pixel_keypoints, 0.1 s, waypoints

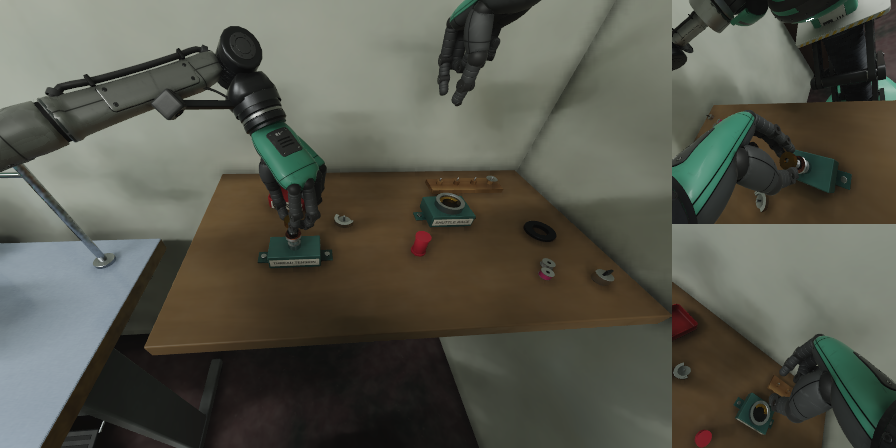R 171 -199 384, -3 73 68, -15 -68 72, 15, tips 15 25 124, 15 68 125, 6 44 74, -10 40 66, -22 39 60. L -71 -9 409, -4 73 68, -72 -49 48, 19, tips 15 -28 125, 24 -61 127, 7 -63 126, -10 -40 66, -21 -39 60. Base. Camera 1229, 3 -73 -68

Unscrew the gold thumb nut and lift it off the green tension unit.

R648139501618304505609294496t500500500i500500500m500500501r501500500l501500500 L448386500449489485461493518t502481494i498510496m499506497r500500497l501500497 B500500500
